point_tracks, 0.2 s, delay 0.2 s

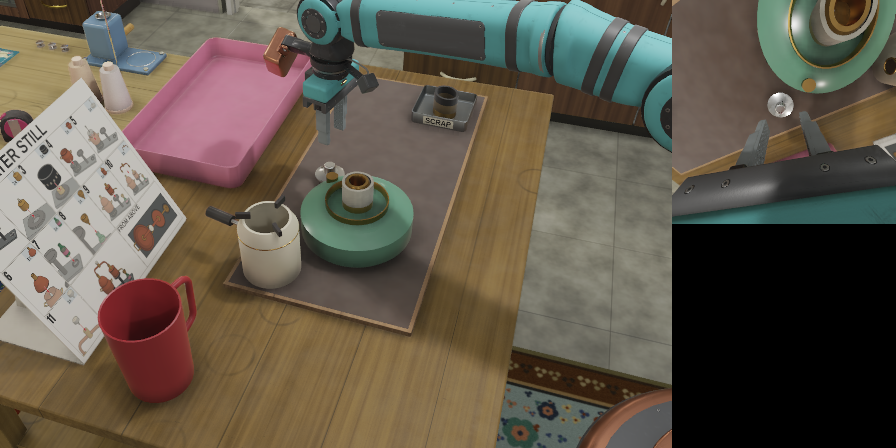R -7 -169 1216, 1 73 69, -52 59 -62, 42. Base. Camera 857, -1 -72 -69
0: (330.4, 70.1, 1.133)
1: (340.0, 120.4, 1.235)
2: (321.9, 137.8, 1.196)
base: (0.000, 0.000, 0.000)

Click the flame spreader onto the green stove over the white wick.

0: (327.4, 96.1, 1.185)
1: (336.8, 142.3, 1.287)
2: (319.3, 159.6, 1.249)
